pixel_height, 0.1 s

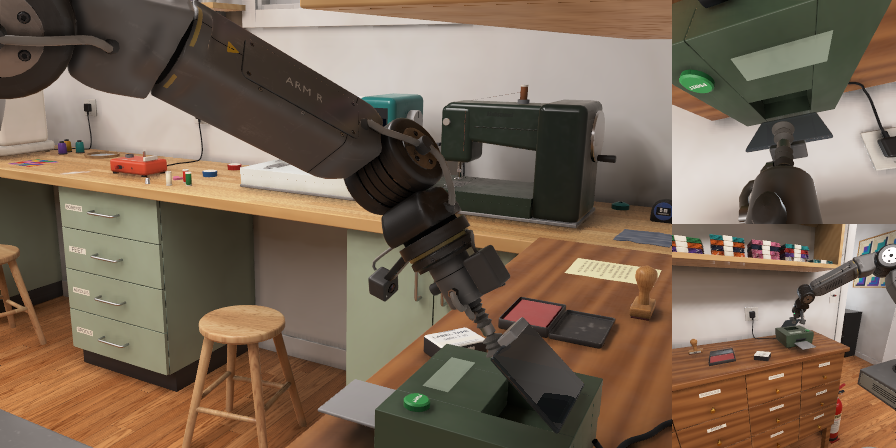R 152 269 598, 50 82 -29, 51 0 86, 40. Base. Camera 393, 0 24 97, 100 0 0

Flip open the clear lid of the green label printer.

R523336142500500500500
